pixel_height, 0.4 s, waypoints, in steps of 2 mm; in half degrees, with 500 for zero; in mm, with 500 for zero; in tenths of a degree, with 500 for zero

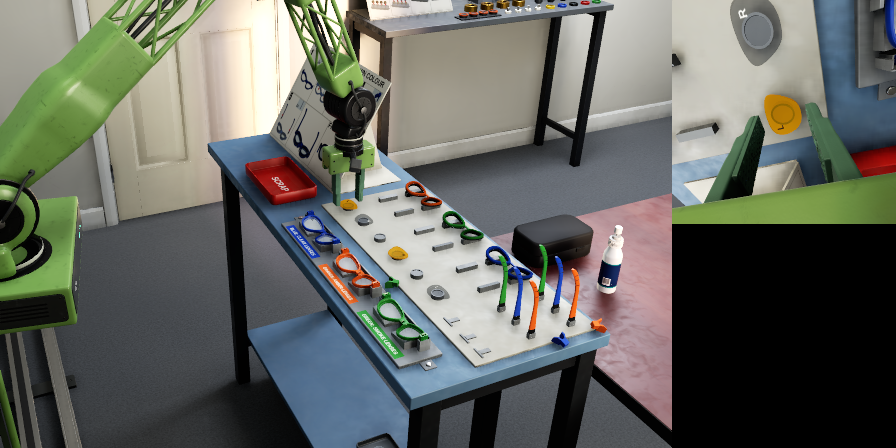R 33 830 1604, 0 100 0, -91 0 -42, 46. Base. Camera 1705, 0 49 87, 100 -1 0

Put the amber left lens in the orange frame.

R347204433 B500501500
